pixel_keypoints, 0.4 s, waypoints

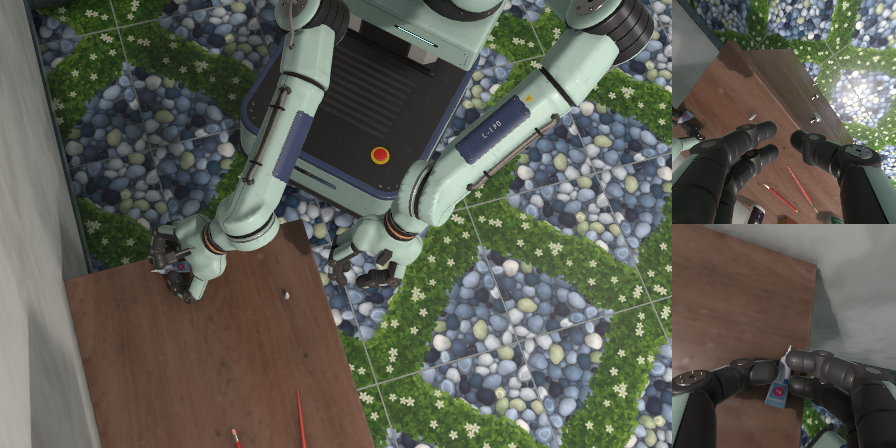R -307 82 1749, -59 32 74, -37 -92 10, 8, tips 0 -18 158, 15 11 159, -15 15 160. L 32 88 1656, -39 48 79, 90 39 20, 14, tips 0 19 177, 15 -18 178, -15 -18 178. Camera 1697, 9 -35 -93

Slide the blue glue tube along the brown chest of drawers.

R390533503358570504354554503t500501500i500502501m500497499 L547526500525579500510570500t500500500i500500500m500500500
